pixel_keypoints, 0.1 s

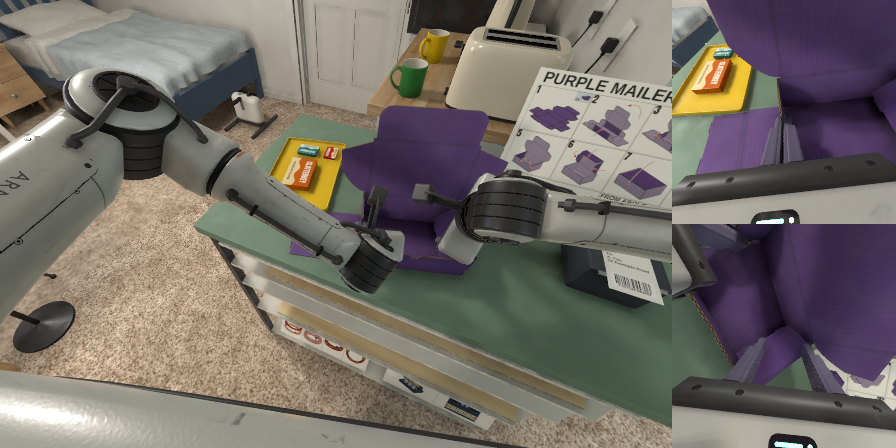R 234 3 542, 20 7 98, 51 -86 -4, 66. L 57 8 602, 6 -16 98, 100 7 -5, 2. Base. Head 8 52. Camera 498, 0 -62 -79

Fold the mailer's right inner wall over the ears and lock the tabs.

R632497504603524508630474496 L525526529526511525519510524 B500500500
